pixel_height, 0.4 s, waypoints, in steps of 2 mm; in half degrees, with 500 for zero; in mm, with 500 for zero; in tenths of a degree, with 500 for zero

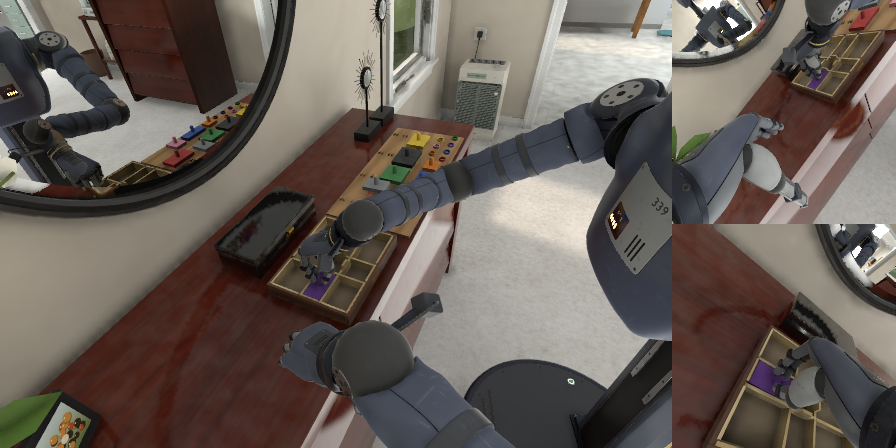R -91 622 548, -2 100 1, -85 -2 52, 10, tips 15 33 124, 24 58 126, 6 59 125, -10 43 56, -22 42 51. L -50 510 262, 0 100 0, 64 0 -77, 96, tips 15 12 123, 21 -106 124, 4 -106 125, -13 -107 122, -28 -104 102. Base. Camera 1461, -6 65 76, 100 9 0

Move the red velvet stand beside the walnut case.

R329247435500500500511t500495500i500507500m500507500r500498506l500497504 L331375476 B500500500
